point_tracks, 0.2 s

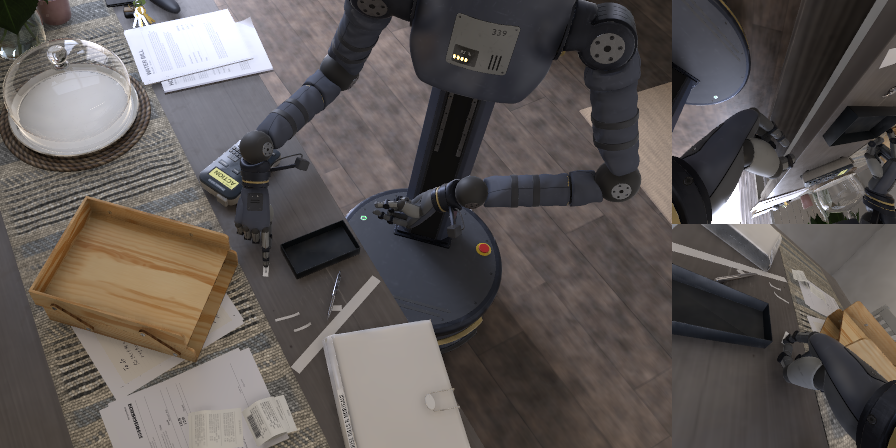R -171 38 1701, -6 63 77, 0 78 -63, 0, tips 33 78 94, 29 111 121, 6 40 64, -10 38 59, -22 37 55. L 103 -36 1750, -98 -18 5, 7 -57 -82, 5, tips 15 -33 124, 15 -61 126, 6 -43 74, -10 -40 66, -21 -39 60. Camera 1433, 7 -57 -82
0: (259.7, 205.5, 1.608)
1: (260.8, 236.1, 1.707)
2: (260.2, 243.0, 1.695)
3: (0.033, 0.078, 0.094)
4: (0.029, 0.111, 0.121)
5: (0.006, 0.040, 0.064)
6: (-0.010, 0.038, 0.059)
7: (-0.022, 0.037, 0.055)
10: (428.9, 217.3, 1.745)
11: (379.2, 204.8, 1.740)
12: (378.0, 210.9, 1.760)
13: (0.015, -0.033, 0.124)
14: (0.015, -0.061, 0.126)
15: (0.006, -0.043, 0.074)
16: (-0.010, -0.040, 0.066)
17: (-0.021, -0.039, 0.060)

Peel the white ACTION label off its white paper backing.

0: (260.0, 205.9, 1.613)
1: (261.0, 235.9, 1.713)
2: (260.4, 242.8, 1.701)
4: (0.029, 0.108, 0.122)
5: (0.006, 0.041, 0.063)
10: (428.8, 217.4, 1.745)
11: (379.0, 205.0, 1.740)
12: (377.8, 211.1, 1.760)
13: (0.015, -0.032, 0.124)
14: (0.015, -0.062, 0.126)
15: (0.006, -0.044, 0.074)
17: (-0.021, -0.039, 0.059)
